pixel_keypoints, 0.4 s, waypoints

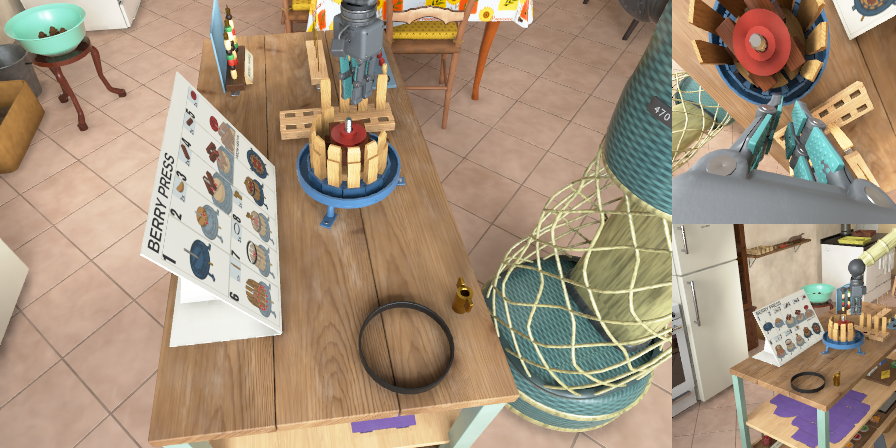R 42 -272 913, 2 64 77, -69 -55 47, 16. Base. Camera 726, -1 -64 -77

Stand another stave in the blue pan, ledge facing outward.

R487185607491273592487257601 B500500500
